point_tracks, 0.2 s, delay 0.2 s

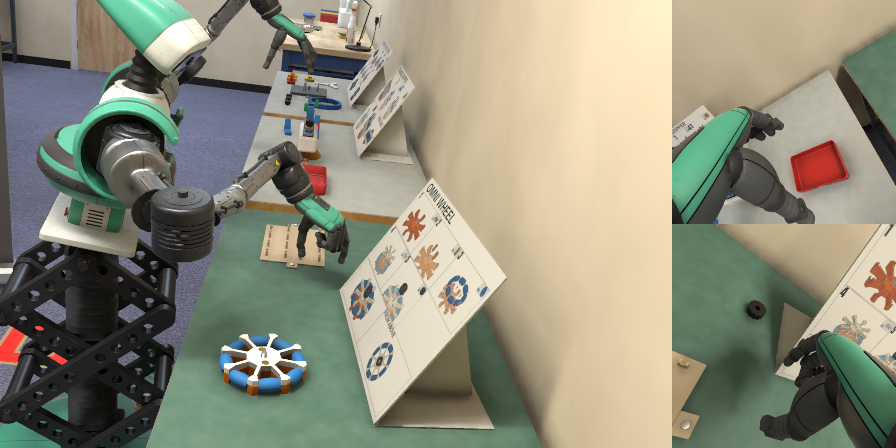R -29 63 1397, -12 91 39, 99 16 -6, 45, tips 15 6 124, 15 88 126, 6 44 74, -10 40 66, -21 39 60. L -124 -414 1790, -13 92 38, -97 -5 -22, 96, tips 15 12 123, 21 -106 124, 4 -106 125, -13 -107 122, -28 -104 102. Base. Camera 663, 13 -92 -38
0: (327.8, 199.4, 1.350)
1: (305.6, 251.1, 1.399)
2: (336.6, 256.1, 1.394)
3: (0.015, 0.006, 0.124)
4: (0.015, 0.088, 0.126)
5: (0.006, 0.044, 0.074)
6: (-0.010, 0.040, 0.066)
7: (-0.021, 0.039, 0.060)
10: (292.7, 18.8, 1.745)
11: (265.9, 63.6, 1.777)
12: (309.5, 67.9, 1.803)
13: (0.015, 0.012, 0.123)
14: (0.021, -0.106, 0.124)
15: (0.004, -0.106, 0.125)
16: (-0.013, -0.107, 0.122)
17: (-0.028, -0.104, 0.102)
base: (0.000, 0.000, 0.000)

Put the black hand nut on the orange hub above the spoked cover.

0: (346.0, 186.2, 1.437)
1: (327.2, 232.8, 1.500)
2: (350.0, 243.0, 1.464)
3: (0.014, 0.006, 0.124)
10: (292.6, 18.8, 1.745)
11: (265.8, 63.6, 1.778)
12: (309.5, 67.9, 1.803)
